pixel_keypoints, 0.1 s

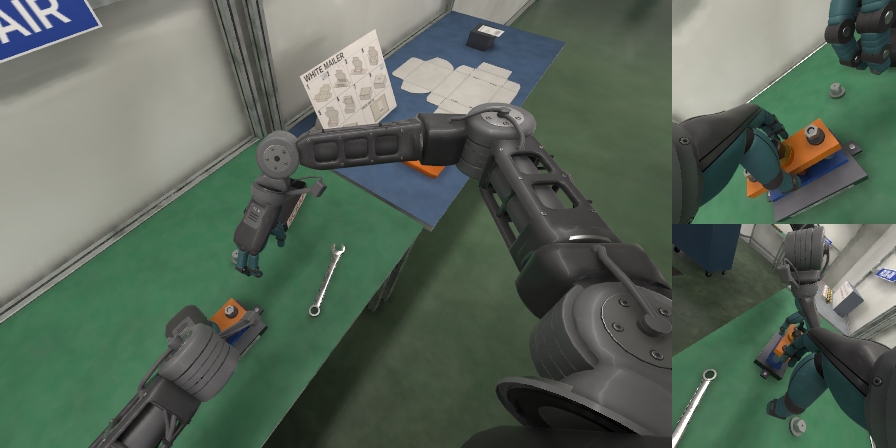R -142 68 595, 0 56 83, -55 69 -46, 64, tips 15 7 124, 23 86 126, 6 87 125, -10 41 66. L -255 221 576, -2 54 84, 79 52 -32, 60, tips 15 -9 124, 24 -84 126, 6 -84 125, -10 -40 66. Base. Camera 701, 0 -55 -83

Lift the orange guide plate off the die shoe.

R419499500446523502417571498t500499500m500500500r500500500 L350637500386678501363643498t500495500i500504500m500505500r500500500 B500500500
